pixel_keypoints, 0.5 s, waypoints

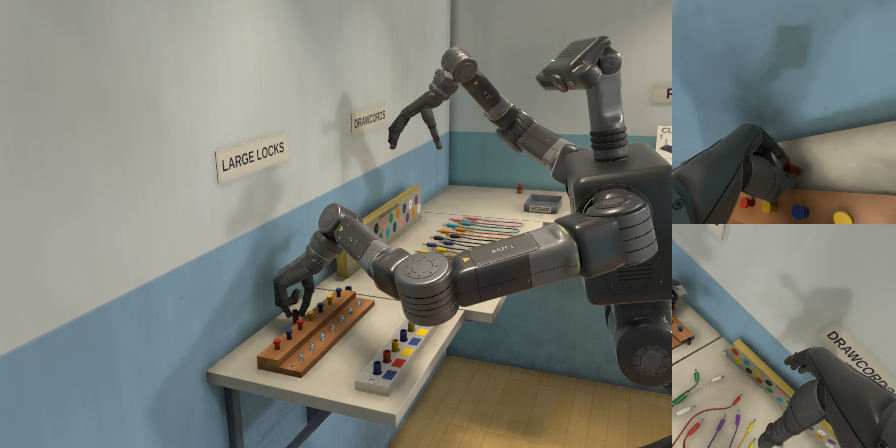R 203 -202 1604, 4 96 28, -96 -4 28, 96, tips 15 -12 123, 21 106 124, 4 106 125, -13 107 122, -28 104 102. L -88 187 1350, 4 96 27, 100 -4 1, 4, tips 15 -33 124, 16 -60 126, 6 -43 74, -10 -40 66, -21 -39 59. Base. Camera 583, -4 -96 -28

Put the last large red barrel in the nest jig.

R578309500601381500556380500t500500500 L455539497462619497454619497t501489497i502511497m500500497r500500497l501499498 B500500500
